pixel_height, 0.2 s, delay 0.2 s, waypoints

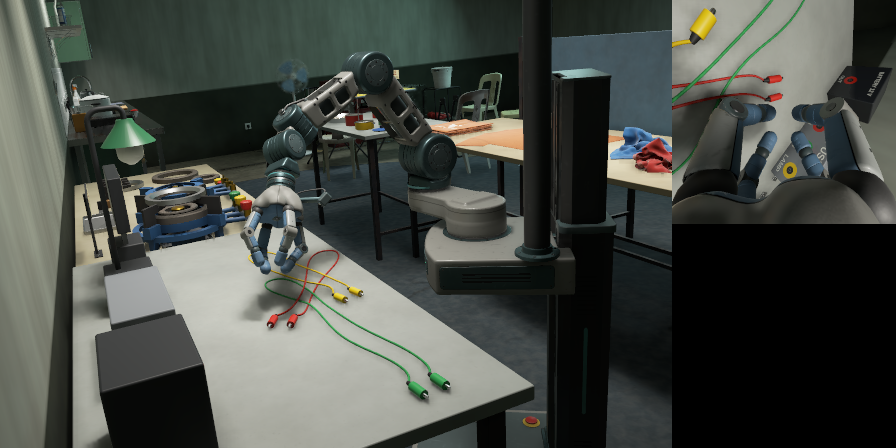R -162 398 1109, -12 73 -67, -79 -48 -38, 37, tips 0 -28 157, 28 0 157, 0 28 157, -28 0 157. Base. Camera 502, -3 29 96, 100 10 0

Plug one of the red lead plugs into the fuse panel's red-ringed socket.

R270297049491500502501t500500500i500500500m500500500r500500500
